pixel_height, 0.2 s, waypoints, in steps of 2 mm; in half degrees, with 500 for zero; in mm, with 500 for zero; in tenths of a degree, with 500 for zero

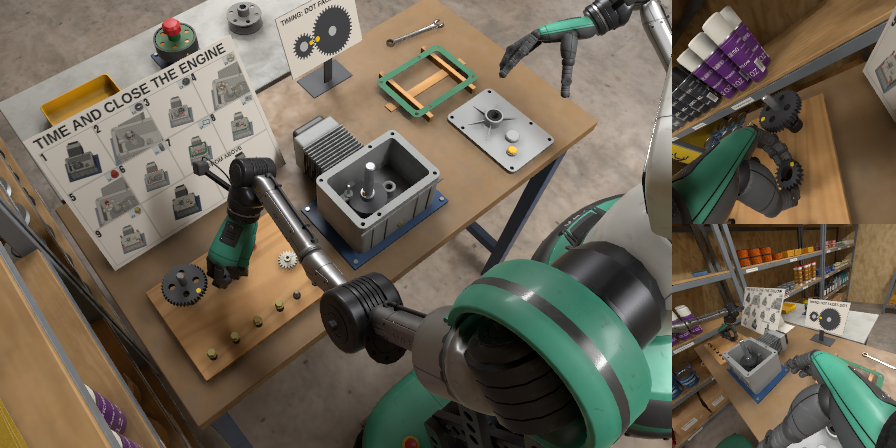R 375 798 772, -31 71 -64, -90 0 44, 96, tips 15 -12 123, 21 106 124, 4 106 125, -13 107 122, -28 104 102. L -199 1011 488, 0 100 0, 44 0 90, 36, tips 15 -21 124, 24 -71 126, 7 -72 125, -10 -40 63, -21 -39 57. Base. Camera 1926, 0 87 50, 100 0 0

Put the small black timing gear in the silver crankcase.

R534080564500500500500t500500500i500500500m500500500r500500500 L229262466500500500486t501484497i499510498m500508497r500500498l501499498 B500500500
